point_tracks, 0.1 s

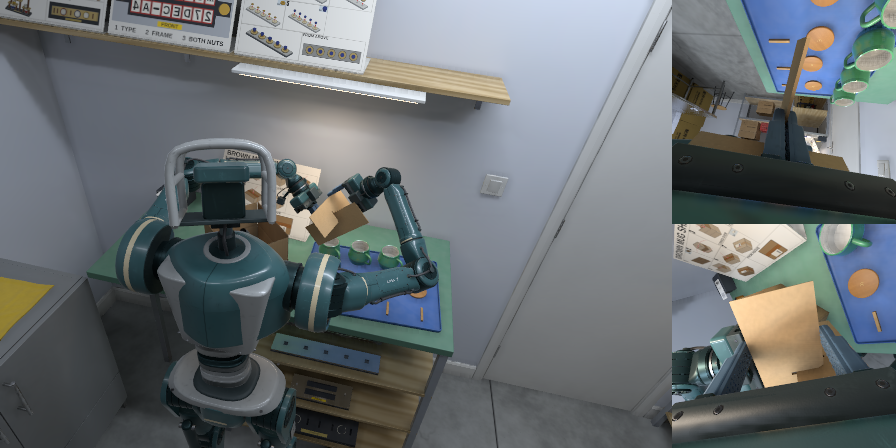R 11 -65 1398, -69 34 64, 58 79 20, 79. L -43 -9 1407, 57 80 21, 43 -50 75, 2. Base. Camera 1104, 10 -80 -59
0: (365.2, 188.9, 1.322)
1: (329.5, 191.1, 1.389)
2: (346.8, 215.3, 1.408)
10: (300.8, 190.7, 1.382)
11: (323.5, 218.6, 1.415)
12: (320.5, 221.9, 1.399)
base: (0.000, 0.000, 0.000)

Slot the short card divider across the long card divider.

0: (360.9, 191.3, 1.333)
1: (326.3, 194.2, 1.400)
2: (342.3, 216.5, 1.419)
10: (300.9, 190.7, 1.382)
11: (323.5, 218.8, 1.415)
12: (320.8, 221.8, 1.400)
